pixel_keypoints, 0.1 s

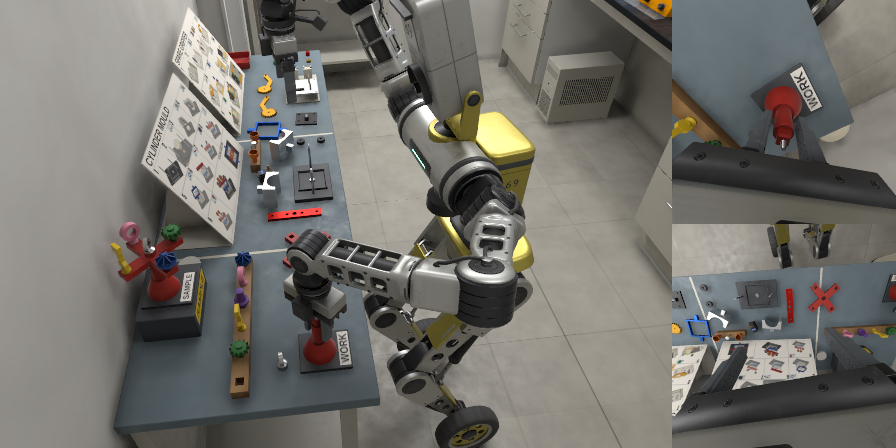R -110 -307 1168, 4 74 67, 26 64 -72, 110. L -34 201 1024, 4 74 67, 78 40 -49, 34. Base. Camera 915, -4 -74 -67

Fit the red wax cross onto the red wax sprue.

R443210500 L477586491492659491471638491 B500500500
